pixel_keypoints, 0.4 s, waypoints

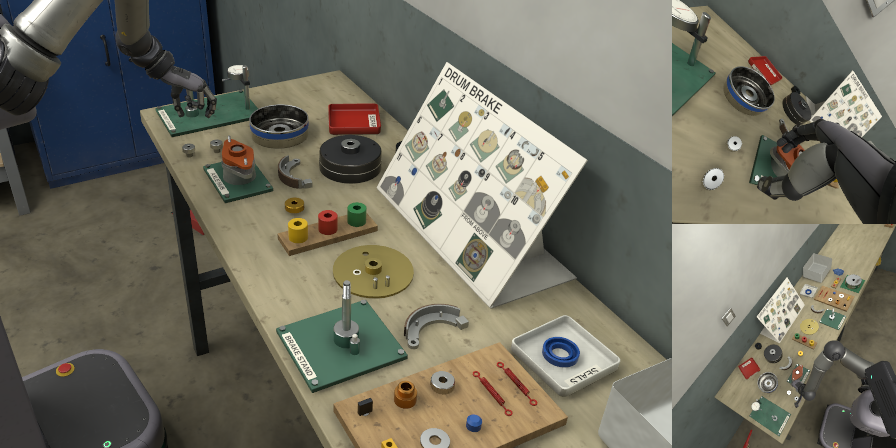R -307 -244 1646, 3 80 60, 100 -4 1, 45, tips 13 11 104, 20 67 105, 6 68 106, -8 34 55. Base. Camera 898, 0 -81 -59

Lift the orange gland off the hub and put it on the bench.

R344279475365341493383347465t500499500m500500500r500500500 B500500500
